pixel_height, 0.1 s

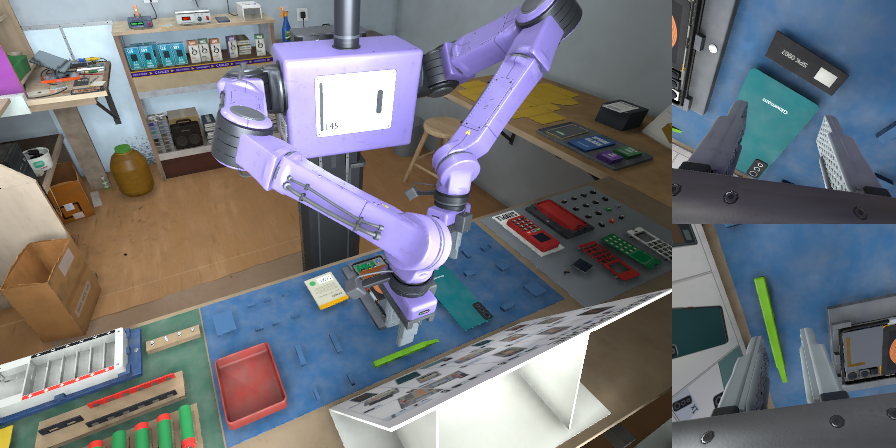R 112 552 392, -1 100 2, -39 -2 92, 30. L 236 567 590, -1 97 -26, 74 18 65, 63. Base. Camera 618, 0 62 78, 100 0 0

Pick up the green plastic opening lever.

R408334060498500499500 L447259056507482517498 B500500500
